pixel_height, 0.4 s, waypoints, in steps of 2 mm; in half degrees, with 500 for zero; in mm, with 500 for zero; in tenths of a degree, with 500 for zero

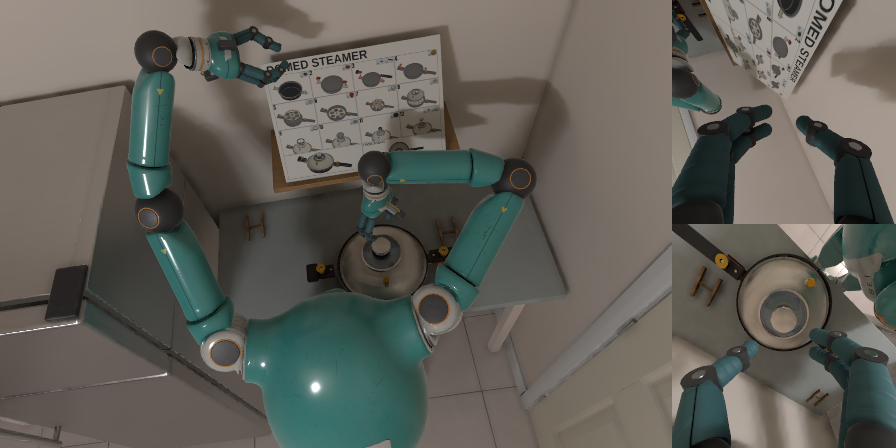R -17 1048 633, 0 100 -1, -67 -1 -74, 56, tips 0 -37 146, 12 36 146, -12 36 147. L -197 621 783, 77 48 42, -19 -44 87, 26, tips 0 22 146, 12 -21 147, -12 -21 147. Base. Camera 2178, -10 85 52, 99 12 0

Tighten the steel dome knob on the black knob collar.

done
